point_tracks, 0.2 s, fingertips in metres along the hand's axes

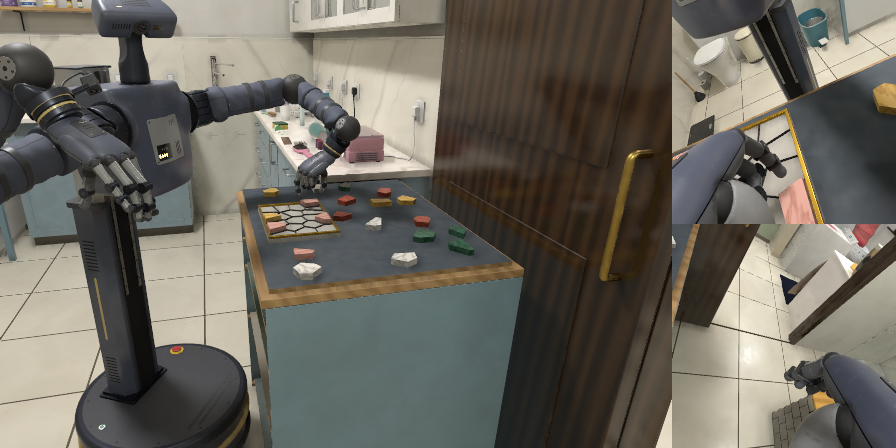R -334 -28 718, -1 93 36, 96 11 -25, 96, tips 15 -12 123, 21 106 124, 4 106 125, -13 107 122, -28 104 102. L -77 -101 1435, -5 83 55, 93 -17 33, 36, tips 14 -11 124, 15 -81 126, 6 -44 65, -10 -42 57, -22 -41 52. Base. Camera 1334, 1 -93 -36
0: (102.6, 125.5, 0.675)
1: (84.1, 201.2, 0.733)
2: (148.8, 208.6, 0.704)
3 thumb: (0.015, -0.012, 0.123)
4 index: (0.021, 0.106, 0.124)
5 middle: (0.004, 0.106, 0.125)
6 ring: (-0.013, 0.107, 0.122)
7 little: (-0.028, 0.104, 0.102)
10: (310.2, 153.7, 1.369)
11: (318.3, 188.4, 1.445)
12: (300.8, 191.2, 1.426)
13 thumb: (0.014, -0.011, 0.124)
14 index: (0.015, -0.081, 0.126)
15 middle: (0.006, -0.044, 0.065)
16 ring: (-0.010, -0.042, 0.057)
17 little: (-0.022, -0.041, 0.052)
base: (0.000, 0.000, 0.000)

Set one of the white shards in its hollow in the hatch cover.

0: (102.4, 125.2, 0.675)
1: (83.9, 201.0, 0.733)
2: (148.6, 208.3, 0.704)
10: (310.9, 146.9, 1.398)
11: (319.7, 182.2, 1.468)
12: (301.8, 184.3, 1.452)
13 thumb: (0.014, -0.010, 0.124)
14 index: (0.015, -0.083, 0.126)
15 middle: (0.006, -0.045, 0.071)
16 ring: (-0.010, -0.041, 0.063)
17 little: (-0.021, -0.040, 0.057)
